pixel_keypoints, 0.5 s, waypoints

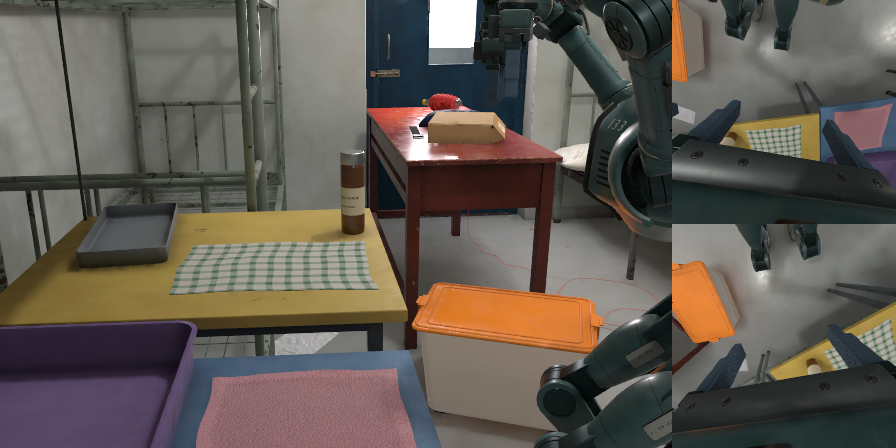R 323 -255 1338, 2 96 29, -32 28 -91, 110. L 295 -229 1093, 2 96 29, -31 28 -91, 110. Base. Camera 444, -2 -96 -29

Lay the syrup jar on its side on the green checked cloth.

R651245508640328511634338511 L676208501677325527673313484
